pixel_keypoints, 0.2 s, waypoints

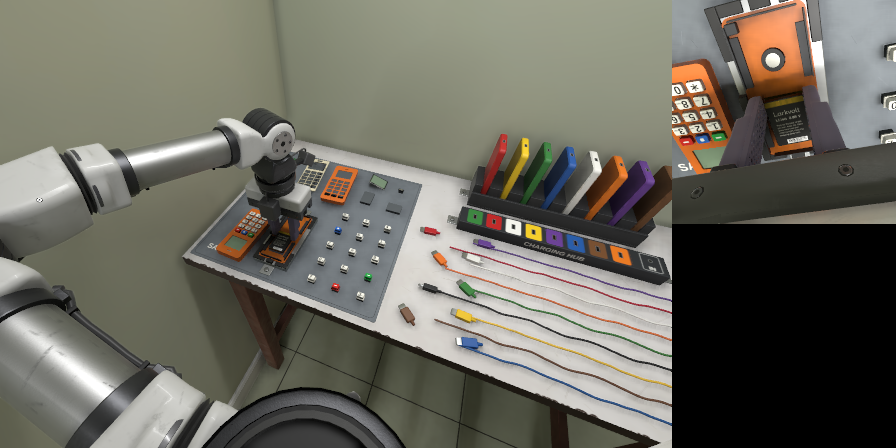R -105 14 641, 0 68 74, 93 28 -25, 32. Base. Camera 513, 0 -68 -74

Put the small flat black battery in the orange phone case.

R440446508439506506458516508 B500500500
